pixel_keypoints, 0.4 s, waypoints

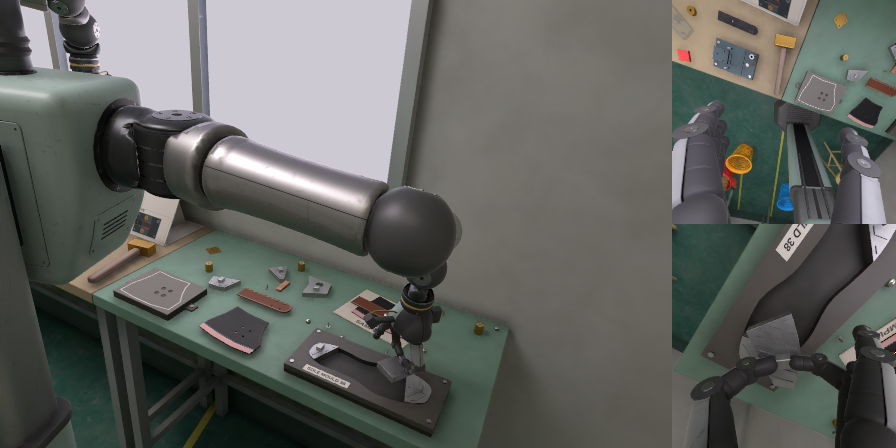R 134 278 917, -10 86 49, -28 -50 82, 11, tips 0 -16 129, 23 82 144, 0 13 130, -23 82 144. L -575 -213 1078, -8 91 42, 98 15 -14, 126, tips 0 76 145, 23 -74 147, 0 -74 147, -23 -74 147. Base. Camera 701, 8 -90 -42

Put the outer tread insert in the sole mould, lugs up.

R558646481550719487544708476t500516490i500500500m500476484r500500500 L252288500 B500500500
